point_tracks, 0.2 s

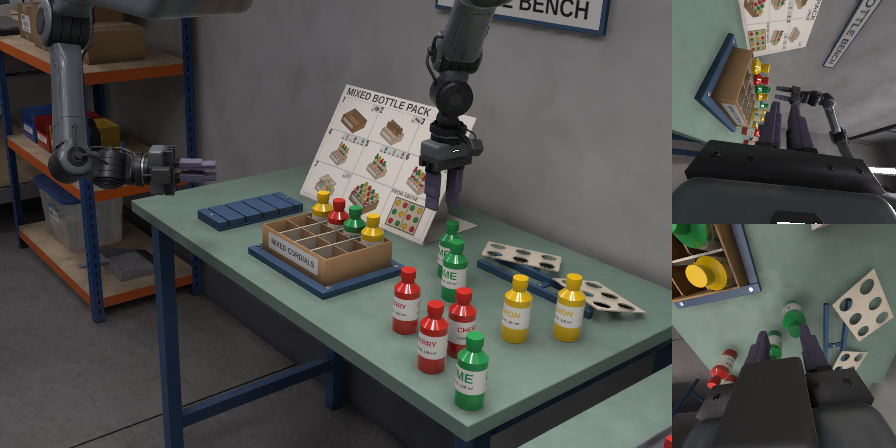R 207 -45 1603, -3 93 37, 79 -20 57, 44. L -260 -110 1710, 100 1 5, 3 -93 -37, 14. Base. Camera 704, 3 -93 -37
0: (446.2, 140.1, 1.559)
1: (429.2, 202.8, 1.585)
2: (452.9, 196.7, 1.622)
10: (151.0, 168.9, 1.704)
11: (209.3, 162.0, 1.704)
12: (209.7, 177.5, 1.716)
base: (0.000, 0.000, 0.000)

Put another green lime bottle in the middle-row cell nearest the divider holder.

0: (455.4, 149.3, 1.564)
1: (438.5, 211.7, 1.590)
2: (461.9, 205.3, 1.627)
10: (151.0, 168.9, 1.704)
11: (209.2, 162.0, 1.704)
12: (209.6, 177.5, 1.716)
